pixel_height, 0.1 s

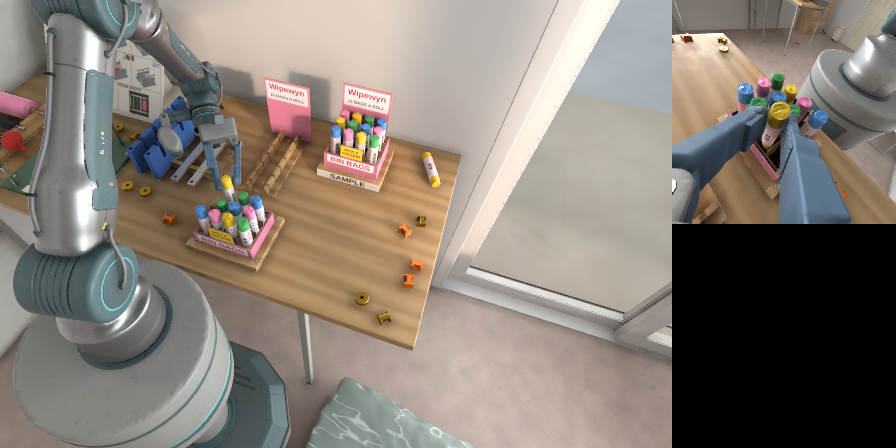R -245 695 620, 24 54 -81, -95 -3 -31, 21. Base. Camera 827, 2 80 59, 100 -2 0

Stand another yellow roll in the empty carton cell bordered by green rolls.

R223190112502500500497 B500500500
